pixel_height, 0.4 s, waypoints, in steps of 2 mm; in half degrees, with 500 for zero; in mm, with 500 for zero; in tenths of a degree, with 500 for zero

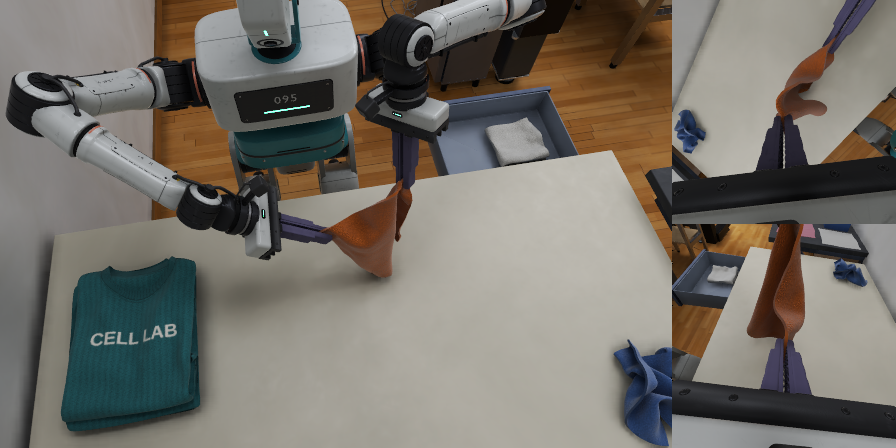R -39 839 408, 77 63 10, 13 0 -99, 3. L 112 720 461, 9 96 -27, -79 23 57, 4. Base. Camera 1871, -2 89 46, 100 2 0

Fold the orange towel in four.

R312227530492500521497 L409178574503525501502 B500500500
